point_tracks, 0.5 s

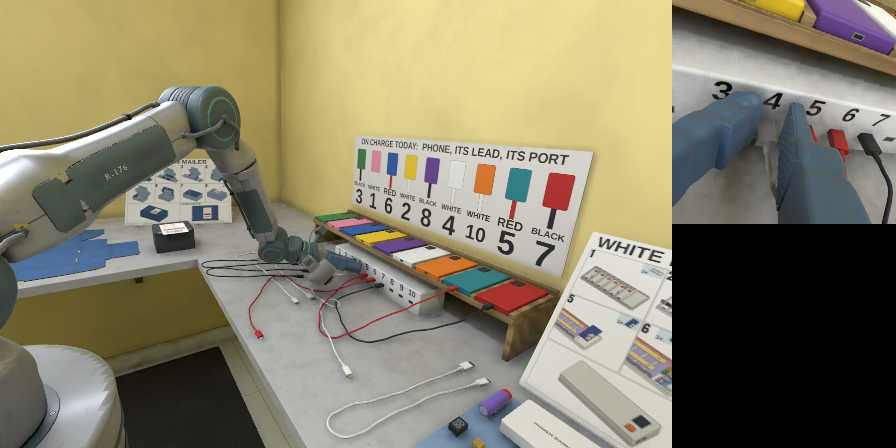R 58 124 944, 90 28 34, 30 17 -94, 18. Base. Camera 426, 4 -96 -28
0: (317.1, 255.6, 0.903)
1: (353.0, 264.2, 0.962)
2: (357.8, 268.1, 0.926)
base: (0.000, 0.000, 0.000)

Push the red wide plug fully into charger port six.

0: (314.2, 253.2, 0.852)
1: (350.3, 259.4, 0.924)
2: (357.9, 264.9, 0.878)
